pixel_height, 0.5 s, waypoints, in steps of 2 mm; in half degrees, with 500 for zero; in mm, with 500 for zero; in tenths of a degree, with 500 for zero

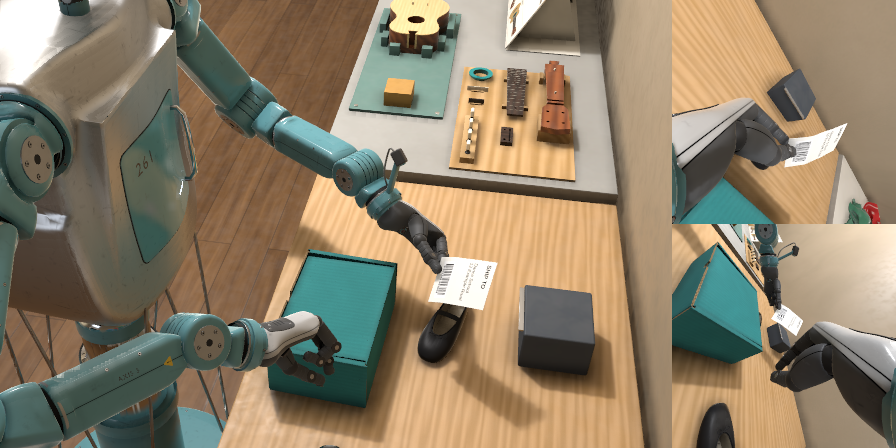R -20 871 770, 47 88 -3, 66 -32 68, 0, tips 16 38 124, 16 56 125, 6 43 74. L 164 887 1004, 21 8 -97, -73 -65 -21, 0, tips 15 -40 124, 17 -50 125, 6 -45 63. Base. Camera 1801, 0 62 78, 100 0 0

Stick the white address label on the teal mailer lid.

R321363465495495501500t500500500i500499500m499500500 L393260461525560520500t501489496i502512495m500500500 B500500500
